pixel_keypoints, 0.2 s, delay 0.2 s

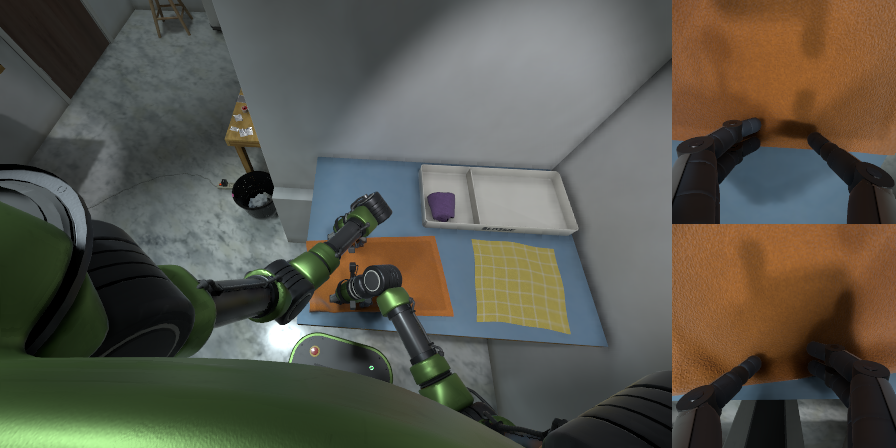R 47 240 904, 2 46 89, 100 -4 -1, 50, tips 0 -34 146, 12 33 147, -12 33 147. L 39 63 995, 1 45 89, -100 4 0, 50, tips 0 34 145, 12 -33 146, -12 -33 146. Base. Head 15 63. Camera 941, 0 -45 -89

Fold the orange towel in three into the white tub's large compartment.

R515600511504615510523614510t500502500i500498500m500497500 L511506509501529508518527508t500498500i500502500m500502500 B500500500
